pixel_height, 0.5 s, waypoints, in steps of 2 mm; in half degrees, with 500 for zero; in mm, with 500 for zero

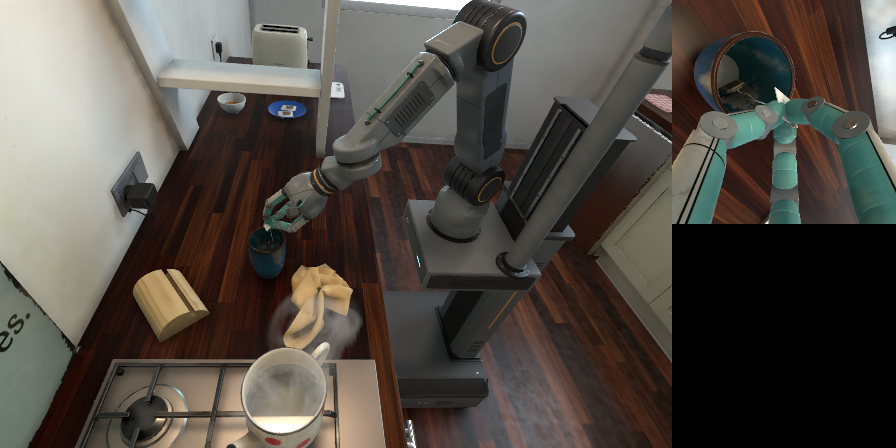R -93 545 572, -65 76 2, -46 -42 78, 0, tips 0 -5 146, 7 4 146, -4 3 147. Camera 1604, 6 69 72, 100 -9 0

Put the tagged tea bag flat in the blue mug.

R259248525500500500543t500528479i466480467m534480463
